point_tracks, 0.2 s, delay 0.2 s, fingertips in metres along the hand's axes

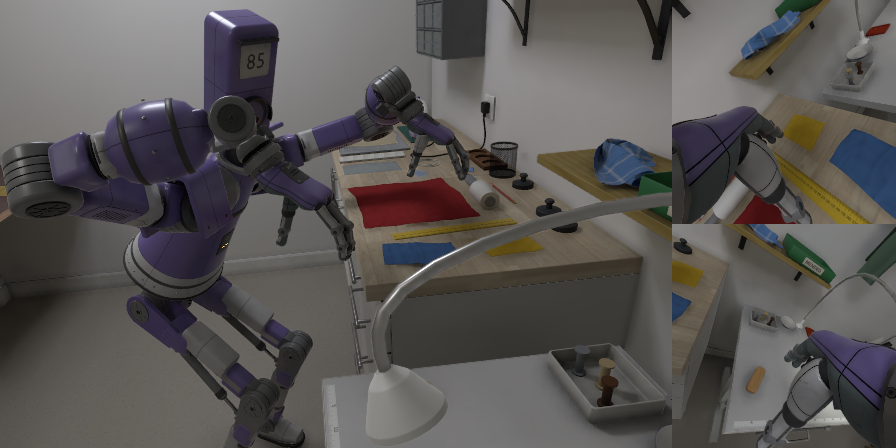R -35 30 742, 8 91 40, 93 8 -37, 96, tips 15 -12 123, 21 106 124, 4 106 125, -13 107 122. L 230 -116 1070, 8 91 40, -93 -8 37, 96, tips 15 12 123, 21 -106 124, 4 -106 125, -13 -107 122. Base. Camera 1368, -8 -91 -40
0: (305.4, 170.0, 0.694)
1: (281.3, 238.4, 0.764)
2: (347.2, 245.5, 0.721)
3 thumb: (0.015, -0.012, 0.123)
4 index: (0.021, 0.106, 0.124)
5 middle: (0.004, 0.106, 0.125)
6 ring: (-0.013, 0.107, 0.122)
10: (435.5, 120.3, 1.021)
11: (410.2, 171.3, 1.091)
12: (460.8, 173.6, 1.048)
13 thumb: (0.015, 0.012, 0.123)
14 index: (0.021, -0.106, 0.124)
15 middle: (0.004, -0.106, 0.125)
16 ring: (-0.013, -0.107, 0.122)
base: (0.000, 0.000, 0.000)

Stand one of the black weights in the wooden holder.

0: (305.1, 169.8, 0.694)
1: (281.0, 238.2, 0.764)
2: (346.9, 245.4, 0.721)
10: (435.2, 120.1, 1.021)
11: (410.0, 171.2, 1.091)
12: (460.6, 173.4, 1.048)
base: (0.011, 0.042, -0.081)
